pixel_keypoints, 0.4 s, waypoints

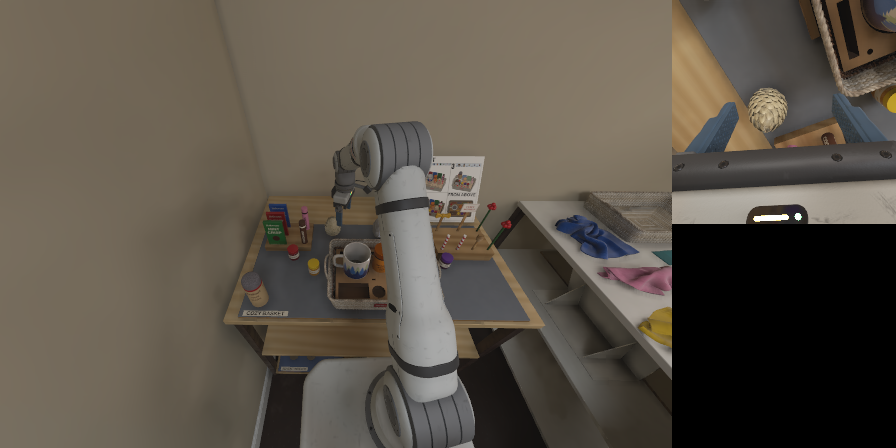R 31 -38 869, 1 72 69, -33 66 -68, 96. Base. Camera 748, 0 -71 -70

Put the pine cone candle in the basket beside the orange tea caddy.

R496446581499468572492495578 B500500500
